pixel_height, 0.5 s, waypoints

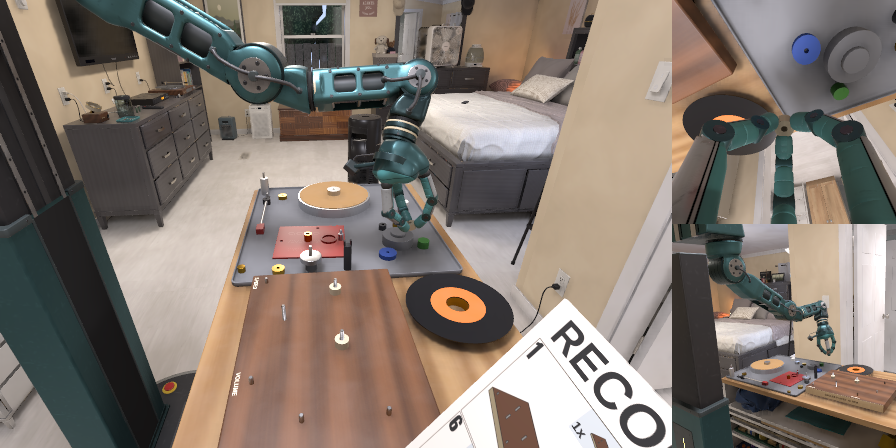R 138 308 589, 24 97 -2, 75 -17 64, 14, tips 0 -15 152, 14 8 152, -13 7 152. Base. Camera 423, 0 47 88, 100 1 0

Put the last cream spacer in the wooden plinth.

R336263116486463511486t500509495i489492494m513493492 B500500500
